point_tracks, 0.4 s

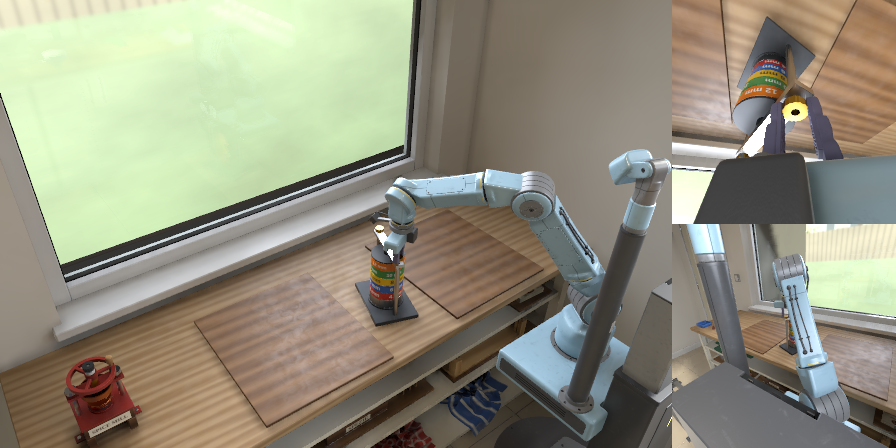R 182 86 1658, 1 83 56, -46 50 -73, 23. Base. Camera 1241, -1 -83 -56
0: (401.2, 217.9, 1.591)
1: (401.7, 249.0, 1.674)
2: (396.0, 257.0, 1.642)
base: (0.000, 0.000, 0.000)

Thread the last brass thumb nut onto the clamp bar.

0: (401.1, 218.0, 1.592)
1: (402.6, 247.7, 1.681)
2: (394.8, 258.6, 1.638)
